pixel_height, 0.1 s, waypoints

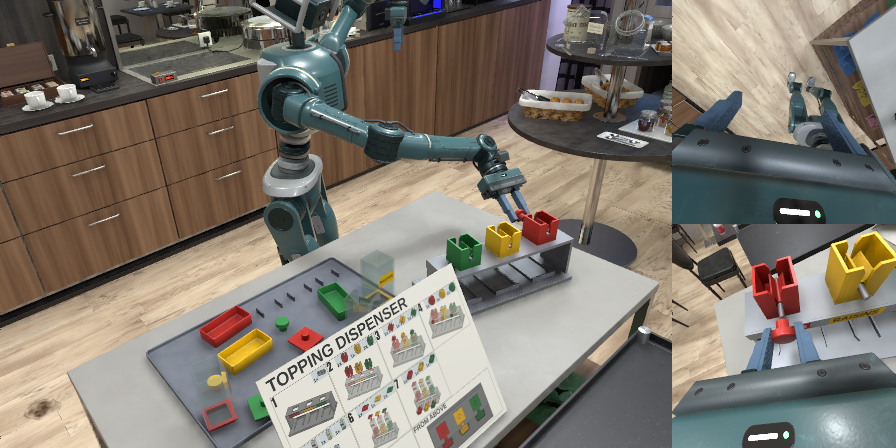R 422 690 1184, 32 58 -75, -92 -1 -40, 30. L 189 401 1884, 0 100 0, -18 0 -98, 110. Base. Camera 831, -3 50 86, 100 6 0

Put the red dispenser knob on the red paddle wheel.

R521216140500500500471 L398043429 B500500500
